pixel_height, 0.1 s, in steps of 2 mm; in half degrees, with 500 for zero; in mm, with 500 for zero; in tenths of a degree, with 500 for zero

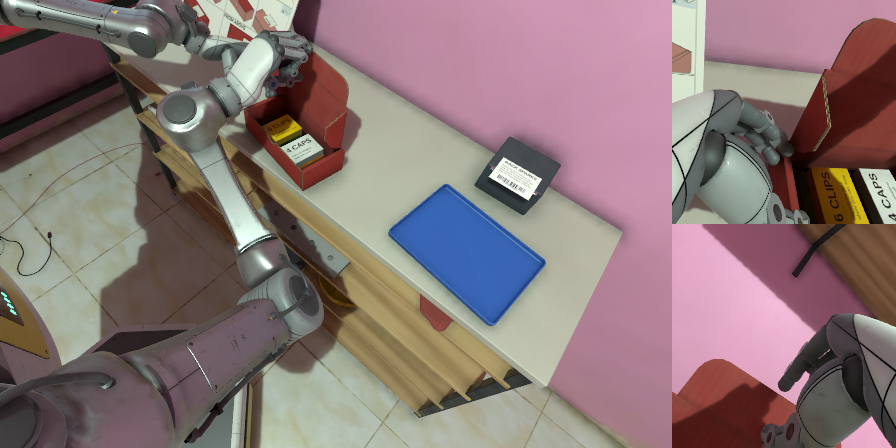R -29 413 605, 72 41 56, 32 -91 25, 21, tips 14 24 134, 17 76 135, 7 47 79, -11 43 71. L -118 541 667, 49 63 -60, -69 -13 -71, 54, tips 13 -15 134, 25 -85 136, 6 -86 135, -12 -86 131. Base. Camera 1372, 7 84 53, 100 -9 0

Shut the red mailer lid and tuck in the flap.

R310062475500500500504t500499500i499504500m500500501r500500501 L260098410501501500501t500497500i498497500m501498501r500500500 B500500500
